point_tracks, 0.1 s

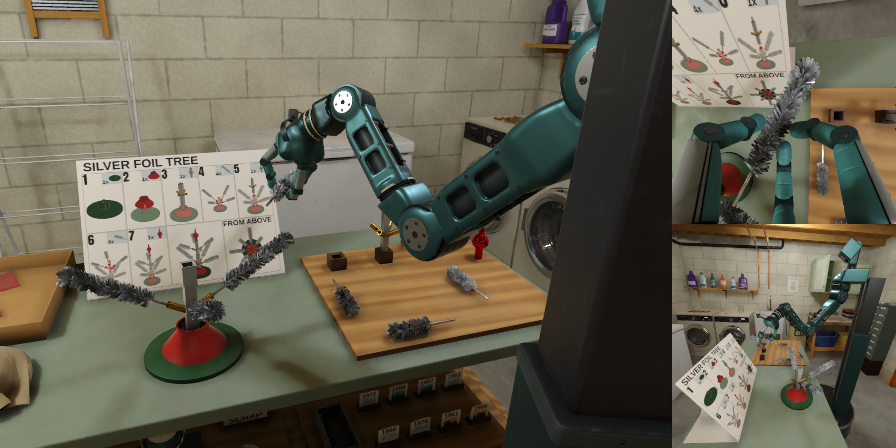R -99 -74 998, -28 70 66, 92 38 -2, 28, tips 0 -34 153, 14 8 148, -14 8 147. Base. Camera 526, 1 -93 -37
0: (300.6, 140.7, 0.919)
1: (276.9, 183.1, 0.998)
2: (297.9, 191.8, 0.998)
3: (0.000, -0.034, 0.153)
4: (0.014, 0.008, 0.148)
5: (-0.014, 0.008, 0.147)
base: (0.000, 0.000, 0.000)

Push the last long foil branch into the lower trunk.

0: (274.7, 150.2, 0.899)
1: (251.3, 191.6, 0.977)
2: (266.0, 197.5, 0.981)
3: (0.000, -0.001, 0.137)
4: (0.013, -0.007, 0.144)
5: (-0.014, -0.007, 0.144)
